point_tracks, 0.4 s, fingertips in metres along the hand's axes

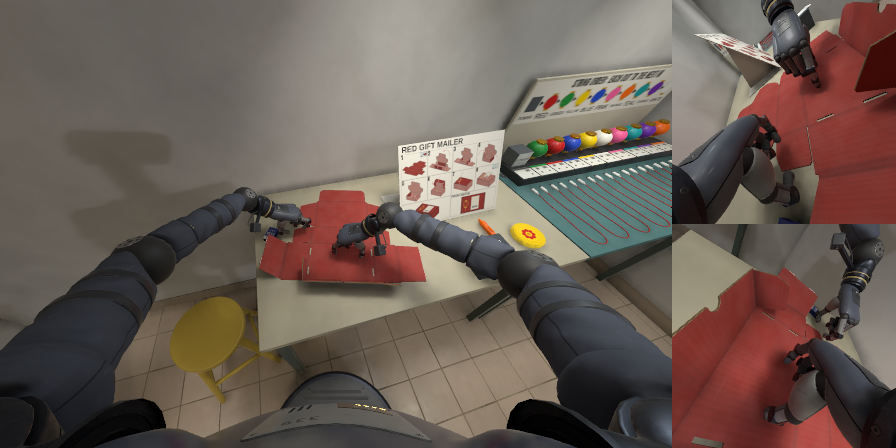R 40 99 762, 0 64 77, -99 -13 10, 49, tips 16 3 124, 16 90 125, 6 44 73, -10 41 64, -21 40 58. L -144 27 822, 14 61 78, -96 28 -5, 29, tips 16 -16 107, 16 -78 108, 6 -43 74, -10 -40 66, -22 -39 60. Base. Head 0 50. Camera 1443, 0 -64 -76
0: (348.6, 230.5, 0.669)
1: (357.0, 253.5, 0.758)
2: (336.8, 250.7, 0.765)
3 thumb: (0.016, 0.003, 0.124)
4 index: (0.016, 0.090, 0.125)
5 middle: (0.006, 0.044, 0.073)
6 ring: (-0.010, 0.041, 0.064)
7 little: (-0.021, 0.040, 0.058)
10: (285.8, 208.7, 0.728)
11: (289.3, 232.3, 0.820)
12: (302.3, 228.5, 0.823)
13 thumb: (0.016, -0.016, 0.107)
14 index: (0.016, -0.078, 0.108)
15 middle: (0.006, -0.043, 0.074)
16 ring: (-0.010, -0.040, 0.066)
17 little: (-0.022, -0.039, 0.060)
base: (0.000, 0.000, 0.000)
head: (0.002, 0.874)

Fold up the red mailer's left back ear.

0: (350.1, 235.0, 0.686)
1: (358.4, 257.3, 0.774)
2: (338.4, 254.4, 0.782)
3 thumb: (0.015, 0.002, 0.125)
4 index: (0.015, 0.091, 0.125)
5 middle: (0.006, 0.044, 0.072)
6 ring: (-0.010, 0.041, 0.065)
10: (287.9, 212.2, 0.747)
11: (291.0, 234.8, 0.840)
12: (303.8, 231.1, 0.842)
14 index: (0.016, -0.078, 0.107)
16 ring: (-0.010, -0.040, 0.065)
17 little: (-0.021, -0.039, 0.060)
head: (0.003, 0.872)
